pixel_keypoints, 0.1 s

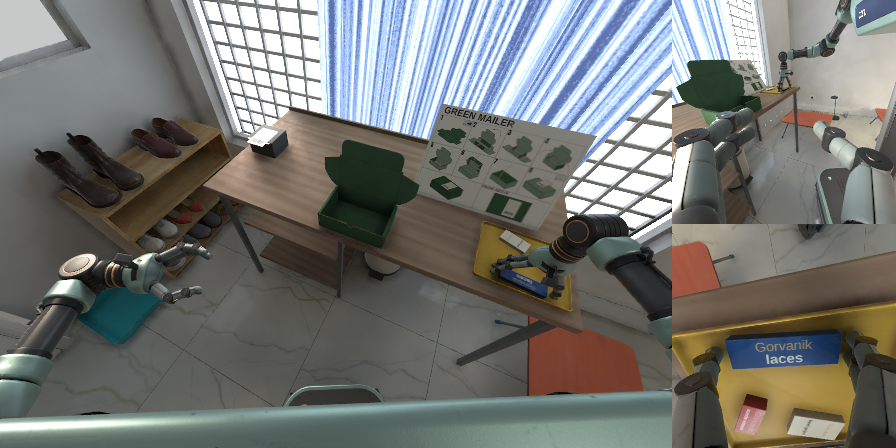R 520 157 687, 0 61 79, -84 -43 33, 126, tips 0 -77 145, 12 75 146, -12 75 146. L -308 107 556, 100 -2 6, 5 86 -50, 66, tips 0 42 146, 12 -41 146, -12 -41 147. Base. Head -2 52. Camera 1435, 0 -62 -79

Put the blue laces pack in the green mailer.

R715552502713602504659565500t500507501i500496501m500494501 L307572500358600497368541503t500500500i500500500m500500500 B500500500 E500501
